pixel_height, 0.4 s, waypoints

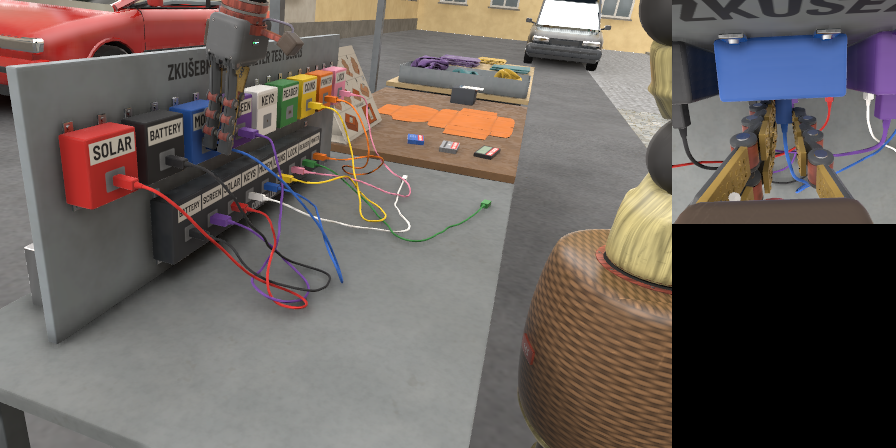R -155 214 801, -17 98 7, 35 -1 94, 15. Base. Camera 435, 3 39 92, 100 -8 0

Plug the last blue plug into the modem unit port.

R222135222501499501525 B500500500
